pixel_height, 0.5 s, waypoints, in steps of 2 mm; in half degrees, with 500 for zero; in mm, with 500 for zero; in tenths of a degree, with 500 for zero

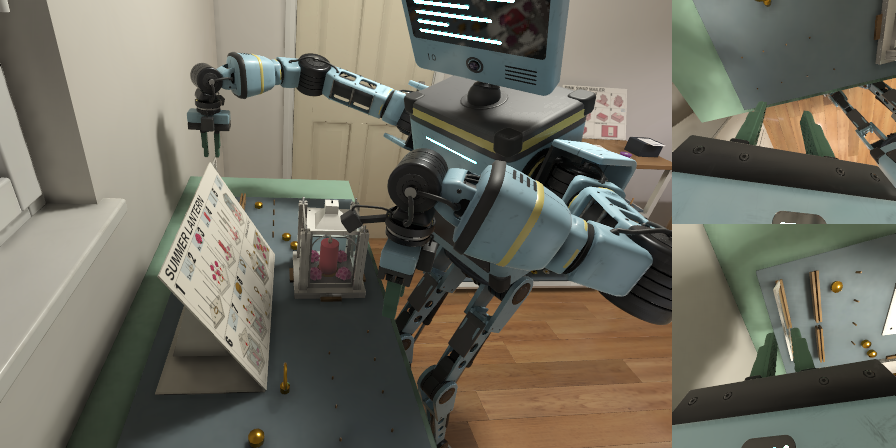R -326 452 1115, 0 100 -1, 99 0 12, 20. L 128 422 488, 0 100 0, 35 0 93, 47. Base. Camera 1514, 4 51 86, 100 -8 0

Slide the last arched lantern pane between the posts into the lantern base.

R213179487500501501500 L393298546
